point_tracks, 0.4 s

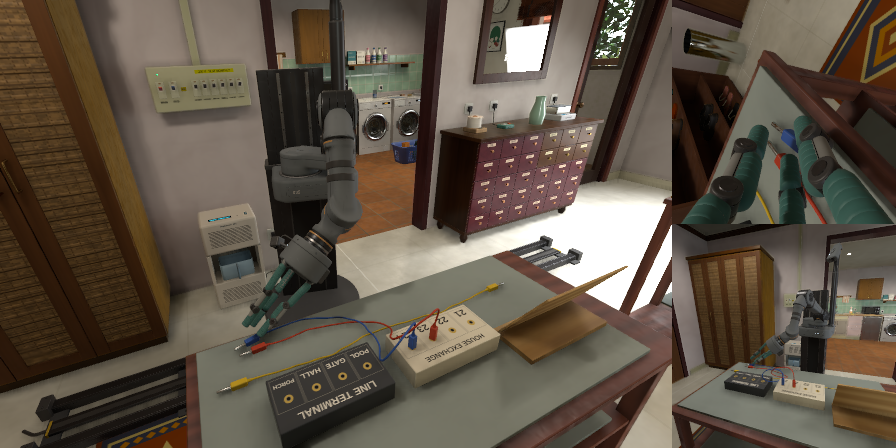R -167 207 668, -61 78 -15, -26 -2 96, 27. Base. Camera 521, -4 -90 -44
0: (291.0, 276.1, 0.686)
1: (255.2, 326.3, 0.646)
2: (254.7, 319.1, 0.691)
base: (0.000, 0.000, 0.000)

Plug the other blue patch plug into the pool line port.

0: (290.6, 275.4, 0.687)
1: (256.5, 326.6, 0.645)
2: (255.1, 319.5, 0.690)
